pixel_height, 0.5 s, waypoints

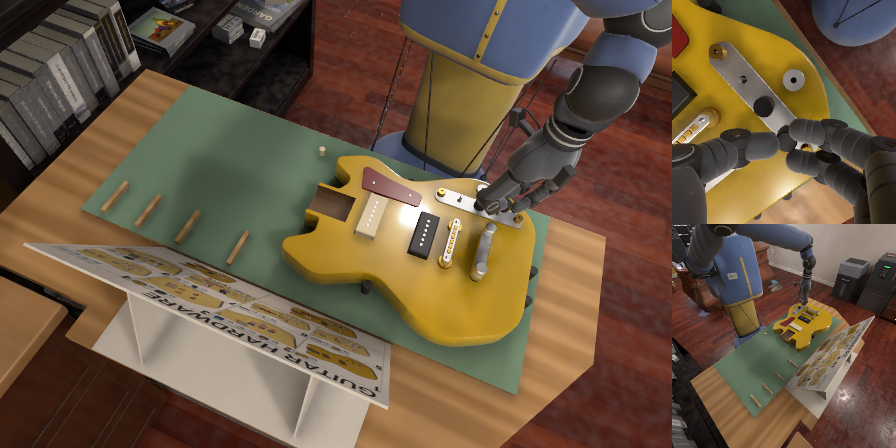R 340 625 439, -6 100 3, 91 4 42, 7, tips 0 -16 159, 15 14 161, -15 13 160. Base. Camera 716, 6 85 52, 100 -8 0

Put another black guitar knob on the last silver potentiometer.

R502205084500500500493t500508496i500492496m500493496 B500500500
